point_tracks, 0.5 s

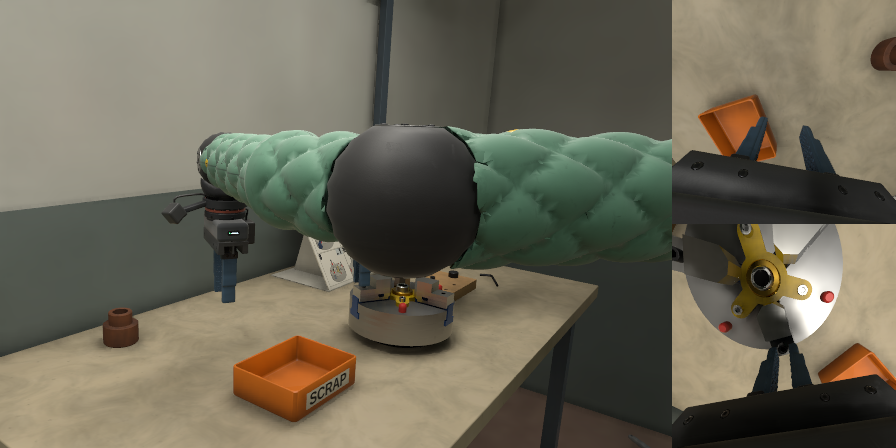R 50 104 1077, -4 98 21, 36 21 -91, 16. L -181 106 903, -5 98 21, -41 -21 89, 46. Base. Camera 451, 5 -98 -21
0: (363.7, 216.1, 1.053)
1: (357.0, 274.2, 1.094)
2: (364.4, 279.7, 1.061)
10: (224.2, 215.8, 0.878)
11: (218.9, 282.1, 0.932)
12: (228.1, 295.0, 0.874)
base: (0.000, 0.000, 0.000)

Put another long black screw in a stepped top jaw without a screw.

0: (367.0, 216.3, 1.049)
1: (354.2, 276.6, 1.076)
2: (372.7, 277.9, 1.073)
10: (224.3, 215.7, 0.878)
11: (219.0, 282.0, 0.932)
12: (228.2, 294.9, 0.873)
